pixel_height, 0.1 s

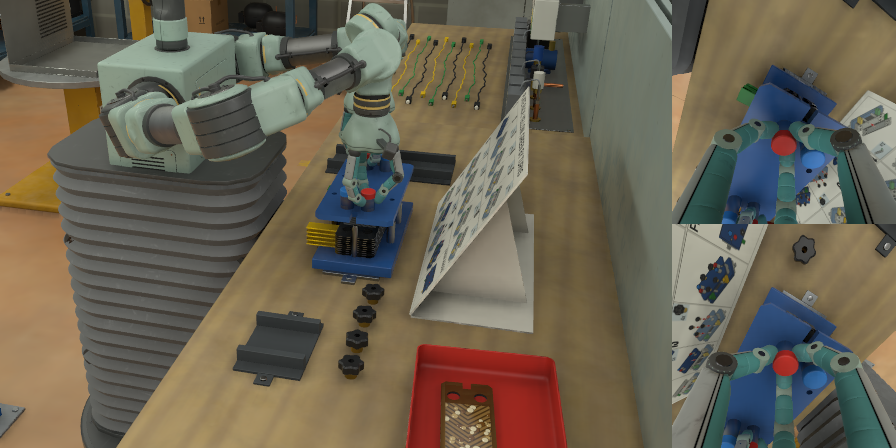R 62 557 1191, 0 100 0, -97 0 22, 16, tips 0 -16 146, 16 10 146, -12 7 145. L 66 556 1367, -1 100 0, 69 0 73, 16, tips 0 15 145, 13 -7 146, -17 -6 146. Base. Camera 692, 1 46 89, 100 -1 0

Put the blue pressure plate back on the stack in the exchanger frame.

R367195134500500500518t500534476i462472460m539482463 L365156134500499500520t500467476i458519461m540525459 B500500500
